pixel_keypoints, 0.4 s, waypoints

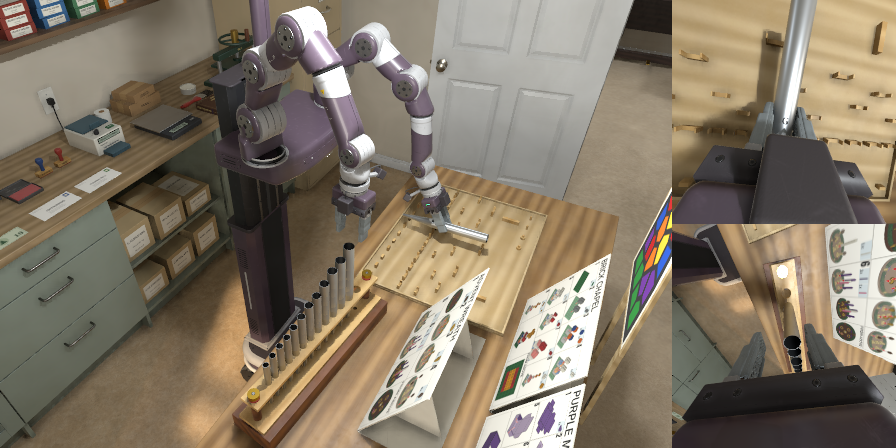R 39 16 1228, -3 79 61, 81 37 -45, 56. L 364 6 1662, 40 86 33, -53 51 -68, 30. Base. Camera 1147, 0 -77 -63

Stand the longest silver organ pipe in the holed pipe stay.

R526410509518452524532476519 L590449464604504437611497433 B500500500
